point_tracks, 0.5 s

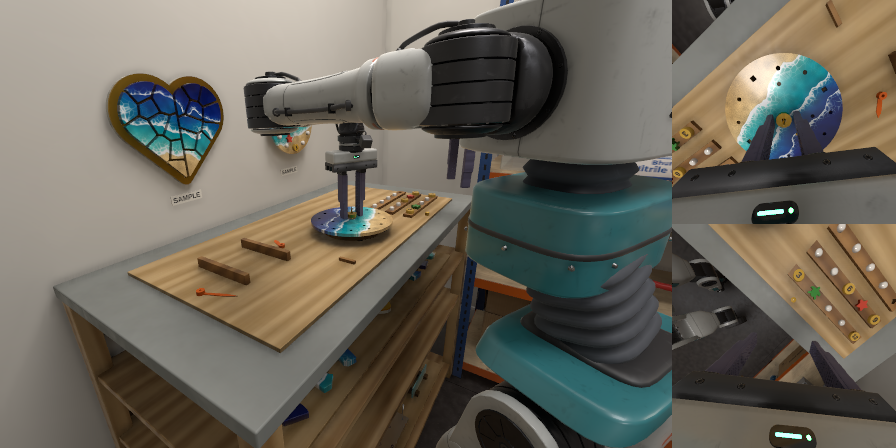R 355 -131 946, 2 94 34, -2 -34 94, 99. L 42 -31 874, 2 94 35, -88 18 -44, 36. Base. Camera 334, -2 -94 -35
0: (461.8, 135.6, 0.905)
1: (465.1, 182.8, 0.890)
2: (449.6, 174.0, 1.002)
10: (350.6, 167.1, 0.833)
11: (341.6, 213.3, 0.862)
12: (359.4, 209.9, 0.887)
base: (0.000, 0.000, 0.000)

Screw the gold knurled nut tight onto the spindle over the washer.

0: (461.7, 135.7, 0.905)
1: (465.1, 182.8, 0.890)
2: (449.6, 174.0, 1.002)
10: (350.5, 167.4, 0.833)
11: (351.6, 215.3, 0.848)
12: (349.7, 208.7, 0.900)
